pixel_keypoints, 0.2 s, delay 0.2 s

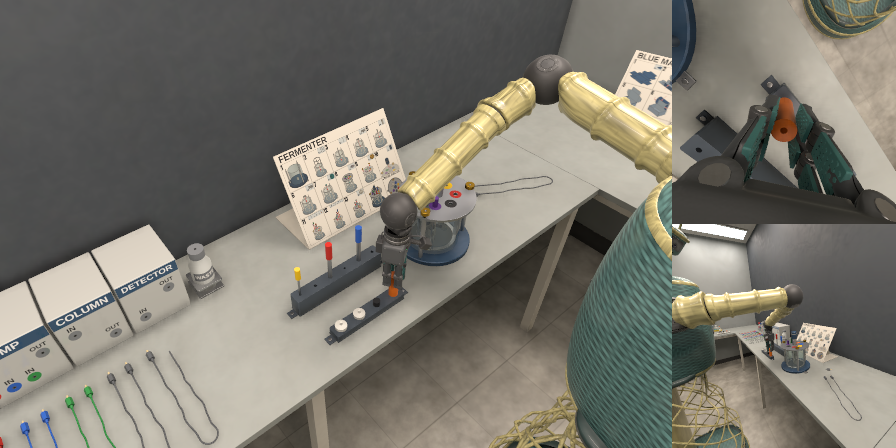R 153 139 1346, 3 73 68, -31 65 -69, 22. Base. Camera 1112, -3 -73 -68

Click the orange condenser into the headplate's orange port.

R560509483558555479557563490 B500500500
